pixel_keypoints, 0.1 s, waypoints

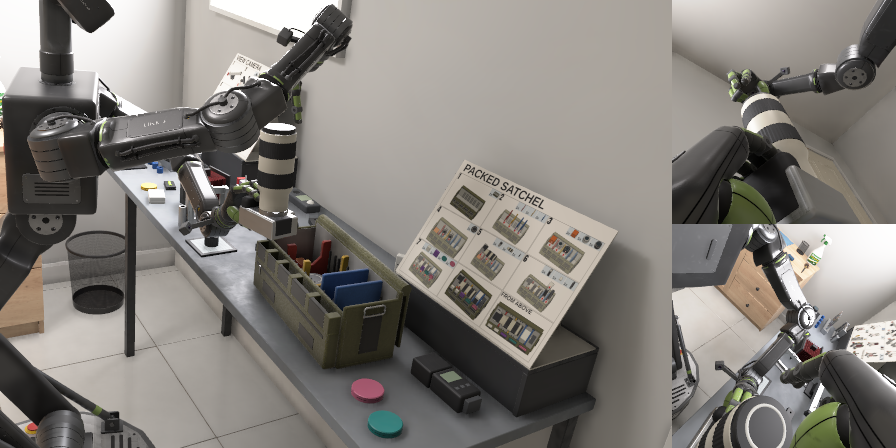R -118 -240 1492, -14 92 36, -69 -35 63, 96, tips 15 -10 124, 23 99 126, 6 103 126, -10 41 63, -22 40 58. L -179 -31 1602, 68 32 -66, -8 92 37, 56, tips 17 -7 124, 20 -79 125, 4 -77 124, -13 -81 122, -27 -85 110. Base. Camera 814, 12 -92 -38

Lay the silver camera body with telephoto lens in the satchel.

R451223487462319488428301486t500501500i500504498m500500500r500500502l500500500 L390455500421495497422457501t499448484i500522496m501509498r501505499l499496499 B500501500
